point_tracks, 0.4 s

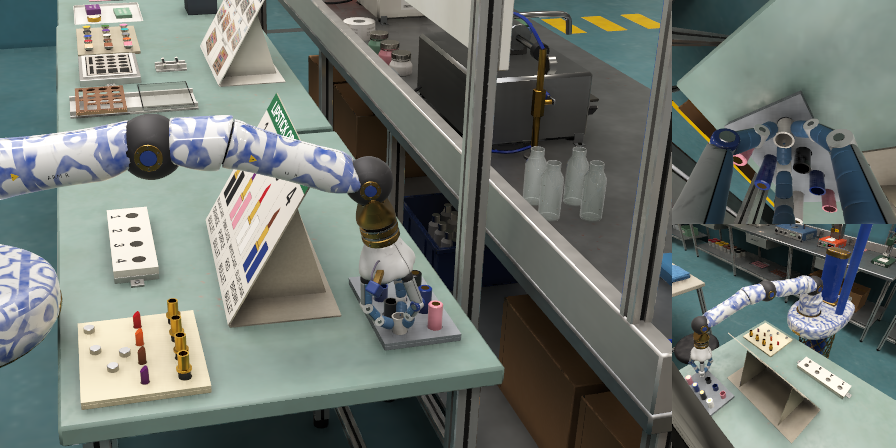R 102 150 1656, 21 86 47, -71 -20 68, 19, tips 0 -17 146, 15 8 146, -16 9 146. Base. Camera 883, 0 -90 -43
0: (384.0, 253.4, 1.599)
1: (407.0, 319.0, 1.643)
2: (389.1, 312.7, 1.669)
3: (0.000, -0.017, 0.146)
4: (0.015, 0.008, 0.146)
5: (-0.016, 0.009, 0.146)
base: (0.000, 0.000, 0.000)

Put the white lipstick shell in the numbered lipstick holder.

0: (361.8, 227.0, 1.565)
1: (381.9, 293.8, 1.613)
2: (370.7, 290.0, 1.629)
3: (0.000, -0.008, 0.142)
4: (0.004, 0.001, 0.141)
5: (-0.004, 0.003, 0.140)
